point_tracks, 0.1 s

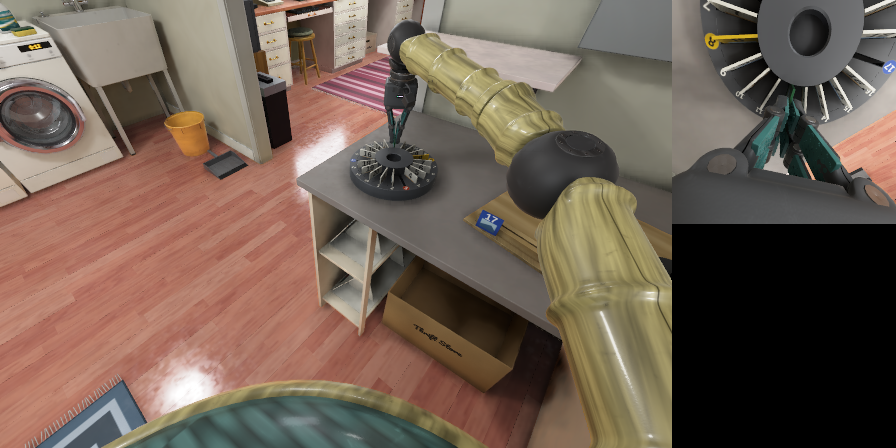R 171 -259 837, 3 71 71, -99 -10 14, 2. Camera 1247, -1 -71 -71
0: (399.5, 90.3, 0.753)
1: (398.2, 133.4, 0.836)
2: (390.3, 133.0, 0.839)

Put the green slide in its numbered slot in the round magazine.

0: (399.0, 92.5, 0.756)
1: (397.3, 135.2, 0.840)
2: (390.3, 134.8, 0.843)
